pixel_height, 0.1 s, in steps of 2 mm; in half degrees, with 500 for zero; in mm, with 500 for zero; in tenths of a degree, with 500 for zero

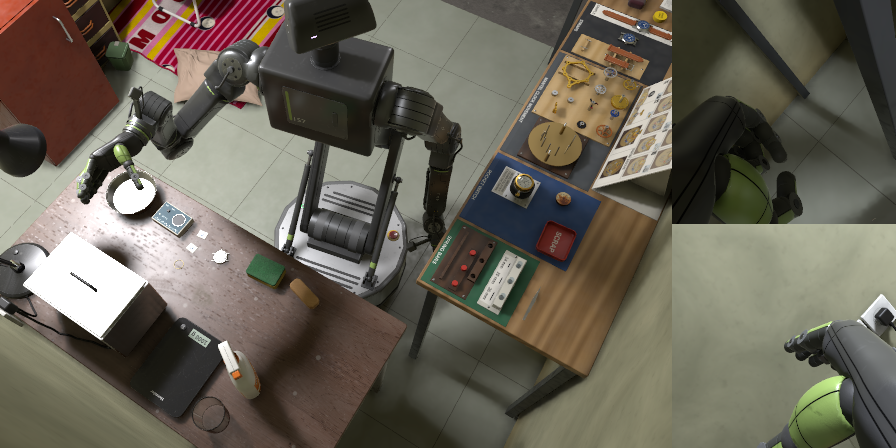R -510 1089 628, 20 7 -98, -98 -6 -21, 96, tips 15 -12 123, 21 106 124, 4 106 125, -13 107 122, -28 104 102. L 284 1878 738, -5 100 -3, -59 -1 81, 2, tips 18 -35 107, 18 -60 108, 6 -44 74, -10 -40 66, -22 -39 59. Base. Camera 2338, -3 90 44, 100 3 0

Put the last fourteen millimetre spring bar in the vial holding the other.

R110189625500500500500 L440274228500500500499t500500500i500500500m500500500r500500500l500500500 B500500500
